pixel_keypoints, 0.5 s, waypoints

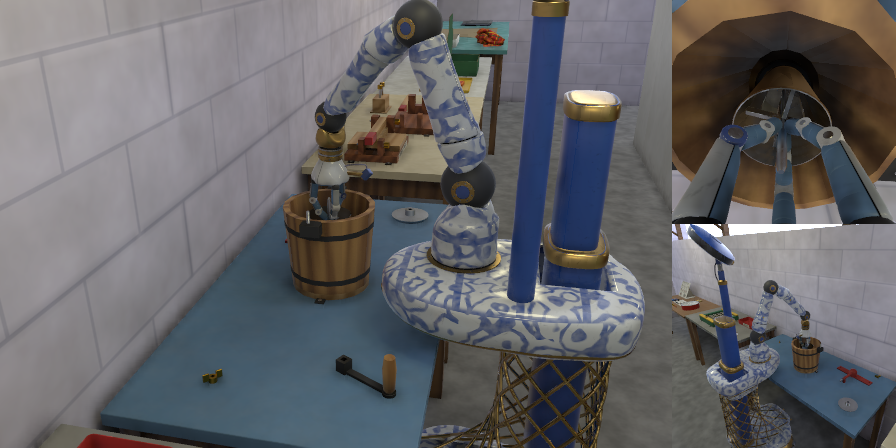R -15 -22 1632, -1 91 41, -65 31 -70, 5, tips 0 -11 147, 7 5 147, -10 6 147. Base. Camera 814, -2 -92 -40

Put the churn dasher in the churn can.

R493418500498482503488490497t500493499i508504500m493504500 B500500500
